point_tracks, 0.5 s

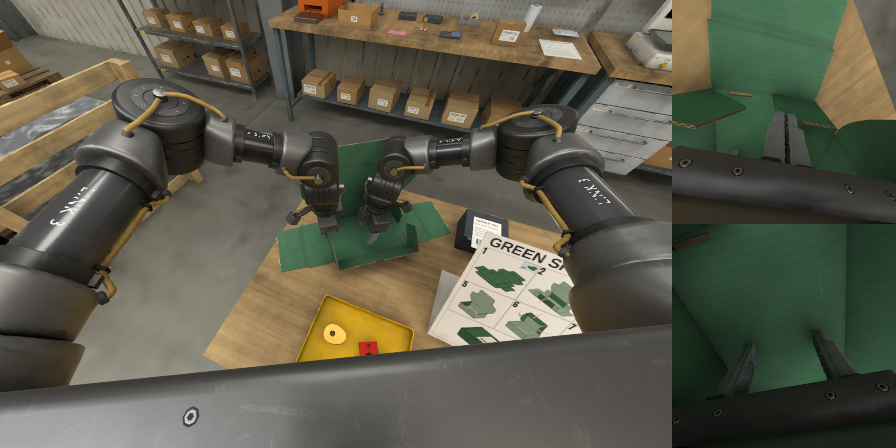R 98 25 752, -13 59 79, 24 80 -56, 65. L -25 3 696, 2 38 92, -23 -90 38, 2. Base. Head -5 55. Camera 646, 0 -58 -82
0: (375.8, 206.4, 0.657)
1: (361.8, 220.3, 0.776)
2: (369.9, 241.8, 0.729)
10: (323.7, 205.7, 0.585)
11: (325.6, 220.7, 0.700)
12: (327.2, 227.4, 0.692)
base: (0.000, 0.000, 0.000)
head: (-0.089, 0.961)

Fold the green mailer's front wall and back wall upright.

0: (410.6, 192.5, 0.557)
1: (387.3, 202.8, 0.683)
2: (399.2, 233.1, 0.640)
10: (323.3, 206.1, 0.596)
11: (325.0, 220.3, 0.712)
12: (326.9, 228.2, 0.702)
head: (-0.088, 0.960)
